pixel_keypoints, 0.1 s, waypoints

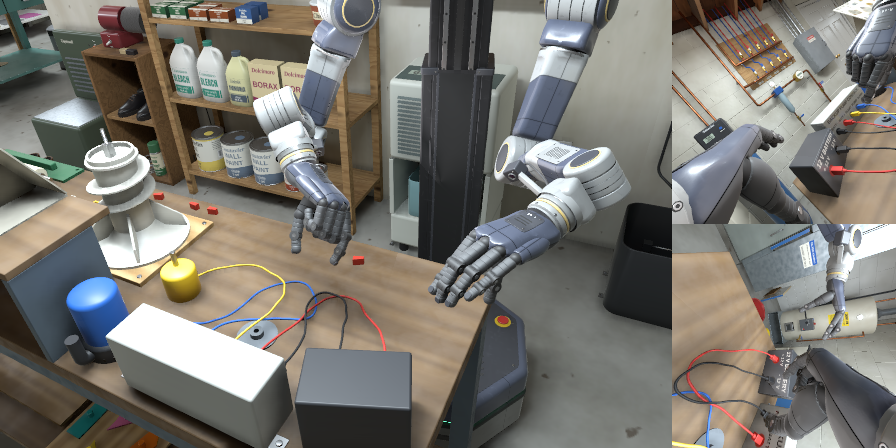R -32 43 843, -21 97 6, 87 22 -43, 36, tips 15 11 125, 15 82 125, 6 43 74, -10 41 65, -22 40 58. L 174 92 708, -42 87 26, 75 18 64, 96, tips 15 12 123, 21 -104 125, 4 -106 125, -12 -107 121, -28 -104 102. Base. Camera 675, -7 -82 -57

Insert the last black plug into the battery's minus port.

R493423505465526505491538508t500500500i500500501m500500500r500500500l500500501 L673484500651606499602594503t500500500i501498499m500501500 B500500500
